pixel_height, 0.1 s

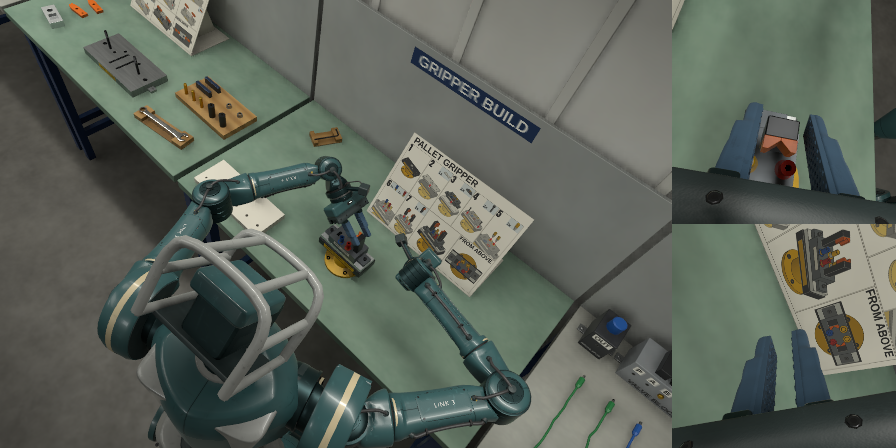R 350 1078 638, 31 75 58, 67 -61 43, 14. L 192 1076 712, 51 68 -53, -72 -1 -70, 34. Base. Camera 1253, 9 82 57, 99 -11 0

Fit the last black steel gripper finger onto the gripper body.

R419263175 L358229196500495500500 B500500500
